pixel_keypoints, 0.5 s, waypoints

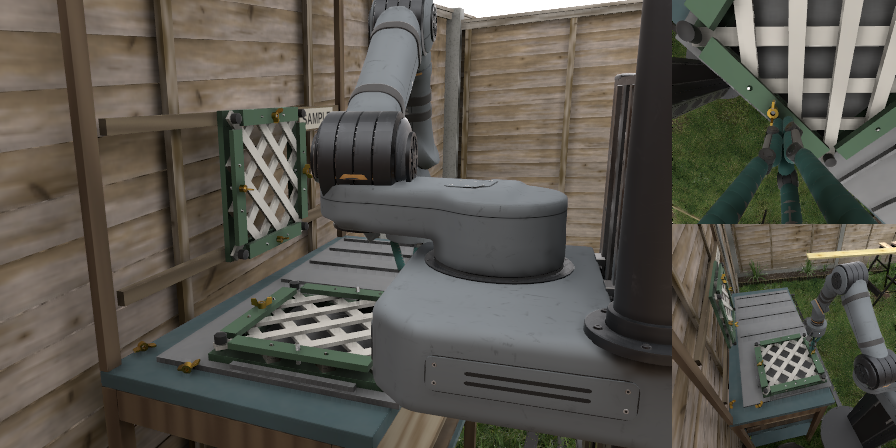R 143 160 1071, 1 97 22, -91 -8 40, 2. Base. Camera 476, -1 -97 -22

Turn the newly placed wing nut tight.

R580544455583640460574639453 B500500500
